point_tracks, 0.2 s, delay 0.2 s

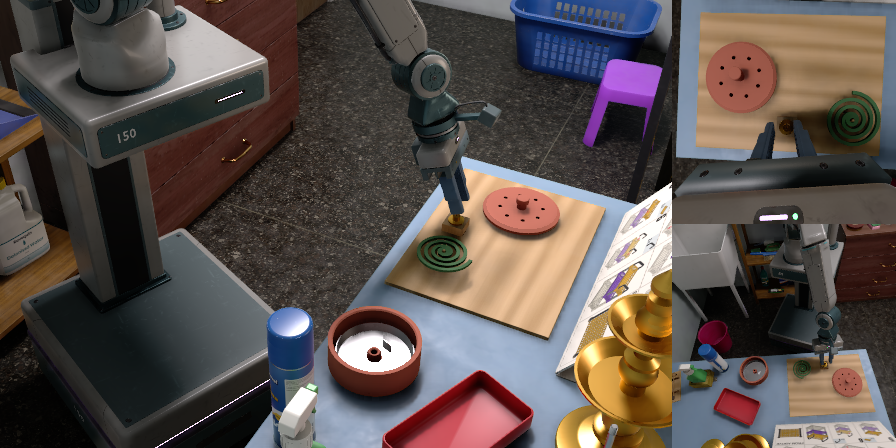R 194 -38 1303, 32 82 48, -35 58 -74, 27. Camera 1539, 0 -78 -62
0: (438.4, 133.0, 1.245)
1: (461.4, 190.9, 1.320)
2: (454.3, 207.3, 1.286)

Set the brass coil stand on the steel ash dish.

0: (436.6, 145.3, 1.255)
1: (458.8, 203.7, 1.327)
2: (453.1, 217.0, 1.299)
